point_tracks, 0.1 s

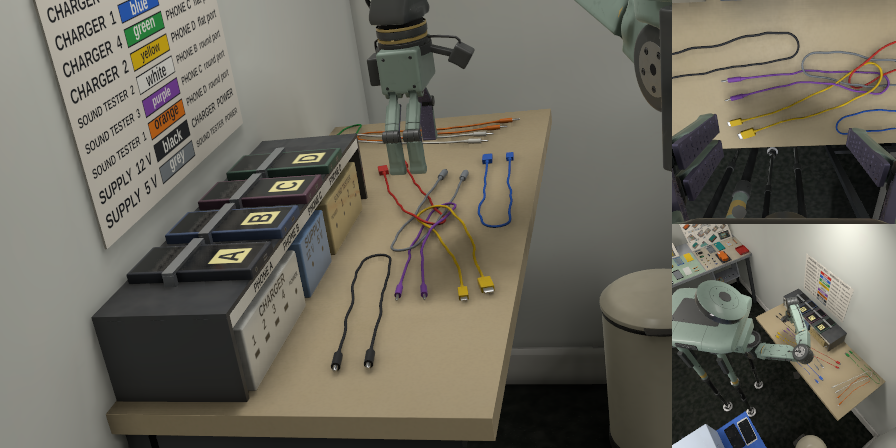R 109 -91 1236, 17 91 38, 30 -41 86, 115. Base. Camera 1360, -17 -91 -38
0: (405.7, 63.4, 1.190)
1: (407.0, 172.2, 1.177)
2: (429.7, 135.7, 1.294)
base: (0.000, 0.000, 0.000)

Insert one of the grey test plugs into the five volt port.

0: (407.6, 64.0, 1.219)
1: (407.3, 164.6, 1.227)
2: (432.8, 139.3, 1.303)
